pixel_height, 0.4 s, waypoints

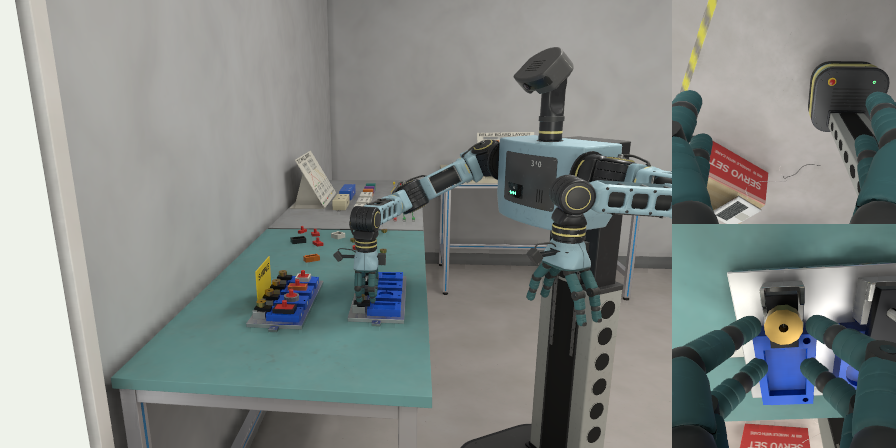R 72 559 1361, 1 100 0, 19 0 98, 31, tips 18 -24 131, 19 23 131, -19 21 130, -19 -21 130. L 434 422 955, 0 100 0, -37 0 93, 112, tips 19 66 131, 19 -66 131, -19 -66 131, -19 66 131. Base. Camera 621, -1 25 97, 100 3 0

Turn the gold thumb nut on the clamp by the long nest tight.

R364292061500391500499t500500500i500499500m500502500r500498500 L561303199500500500500 B500500500
